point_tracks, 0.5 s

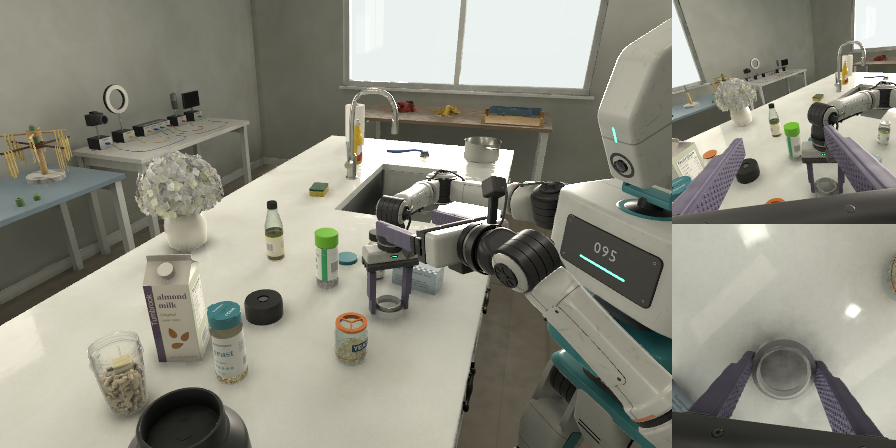R 132 205 1148, 2 91 41, -97 11 -21, 75. L 129 -2 790, -39 -18 90, 91 -18 36, 101. Base. Camera 686, -1 -91 -41
0: (389.1, 262.5, 1.099)
1: (405.3, 301.7, 1.158)
2: (369.6, 307.2, 1.138)
10: (453.1, 236.4, 0.682)
11: (438.6, 216.0, 0.812)
12: (378.9, 228.4, 0.768)
base: (0.000, 0.000, 0.000)

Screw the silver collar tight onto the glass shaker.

0: (390.1, 240.7, 1.075)
1: (404.8, 282.1, 1.133)
2: (371.8, 286.9, 1.115)
10: (422.8, 285.5, 0.744)
11: (411.6, 263.1, 0.876)
12: (355.1, 279.0, 0.826)
